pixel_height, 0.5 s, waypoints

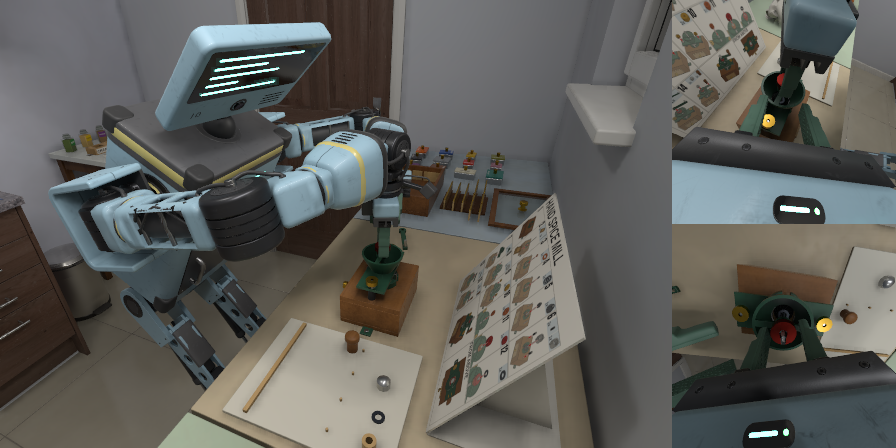R 88 416 671, 1 100 0, -5 0 -100, 41. L 100 390 747, -13 51 -85, -99 0 15, 44. Base. Camera 577, -1 48 88, 100 3 0

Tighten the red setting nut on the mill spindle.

R382244162500370500500 L384216187
